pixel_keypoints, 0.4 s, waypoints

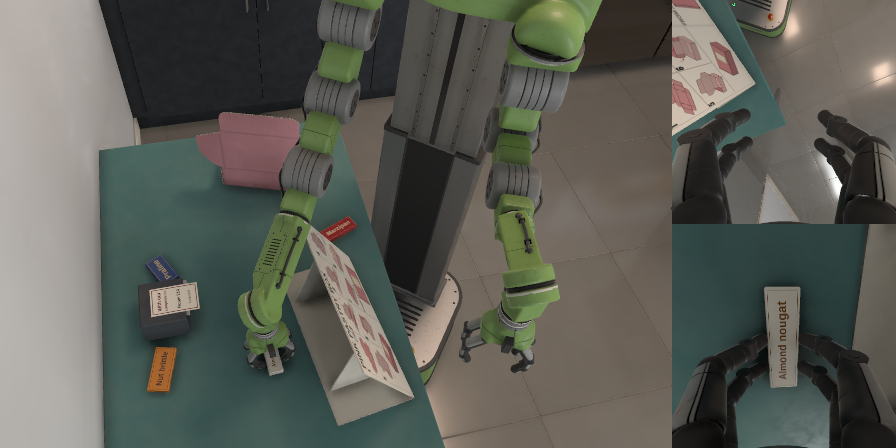R -154 313 1520, 1 55 83, 95 -26 16, 32, tips 19 -25 147, 18 24 147, -18 23 147, -18 -29 146. L 300 249 1210, -5 60 80, 98 20 -9, 75, tips 19 45 147, 18 -46 147, -18 -46 147, -18 46 147. Base. Camera 1428, 4 -60 -80

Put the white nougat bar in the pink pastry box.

R430658495426693496445684495t500501499i500497499m500497499r500506500 L670648500679700500627684500t500500500m500500500r500500500 B500500500
